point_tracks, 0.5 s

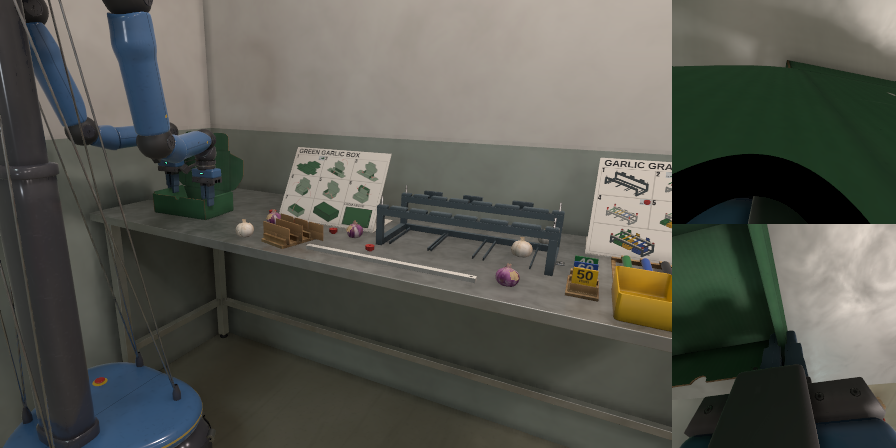R -461 -79 1621, -1 96 27, 91 12 -40, 9. L -645 -138 1780, -1 96 27, 91 12 -41, 12. Base. Camera 435, 1 -96 -27
0: (205.3, 168.2, 1.589)
1: (204.3, 200.9, 1.627)
2: (210.6, 201.7, 1.616)
10: (169.7, 157.9, 1.747)
11: (175.6, 188.6, 1.773)
12: (169.5, 187.9, 1.786)
base: (0.000, 0.000, 0.000)

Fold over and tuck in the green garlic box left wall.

0: (205.2, 170.3, 1.590)
1: (205.1, 203.0, 1.627)
2: (209.5, 203.6, 1.619)
10: (170.0, 157.8, 1.749)
11: (177.1, 188.7, 1.772)
12: (168.1, 187.6, 1.791)
